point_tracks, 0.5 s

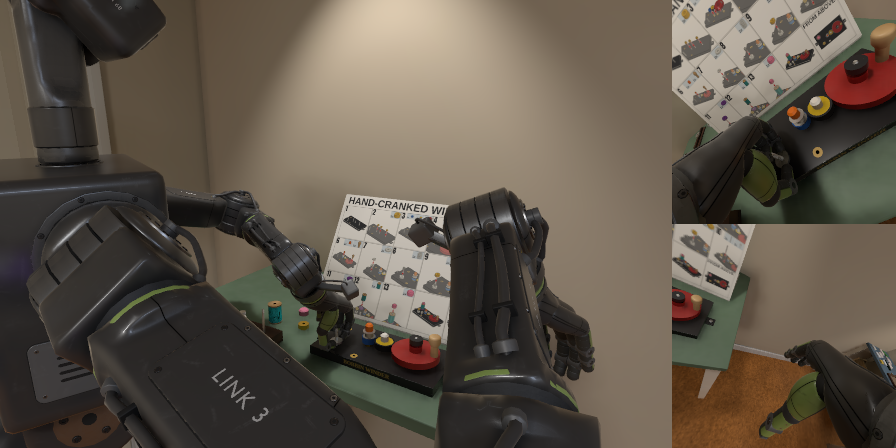R 217 179 498, 0 97 24, 84 -13 52, 96, tips 15 -12 123, 21 106 124, 4 106 125, -13 107 122, -28 104 102. L 1 244 861, 1 97 24, -56 20 -81, 10, tips 18 -28 107, 18 -62 108, 6 -45 64, -10 -42 57, -22 -41 52. Base. Camera 1264, -1 -97 -24
0: (532.0, 279.6, 0.469)
1: (488.0, 392.8, 0.468)
2: (549.5, 361.1, 0.528)
3: (0.015, -0.012, 0.123)
4: (0.021, 0.106, 0.124)
5: (0.004, 0.106, 0.125)
6: (-0.013, 0.107, 0.122)
7: (-0.028, 0.104, 0.102)
10: (335.3, 288.4, 0.833)
11: (331.5, 347.2, 0.849)
12: (339.8, 340.8, 0.874)
13: (0.018, -0.028, 0.107)
14: (0.018, -0.062, 0.108)
15: (0.006, -0.045, 0.064)
16: (-0.010, -0.042, 0.057)
17: (-0.022, -0.041, 0.052)
base: (0.000, 0.000, 0.000)

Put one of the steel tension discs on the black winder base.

0: (532.0, 279.6, 0.469)
1: (488.1, 392.9, 0.468)
2: (549.5, 361.1, 0.528)
10: (335.3, 290.2, 0.833)
11: (332.9, 347.8, 0.854)
12: (338.4, 343.5, 0.870)
13: (0.017, -0.029, 0.105)
14: (0.018, -0.058, 0.106)
16: (-0.010, -0.042, 0.058)
17: (-0.021, -0.041, 0.052)
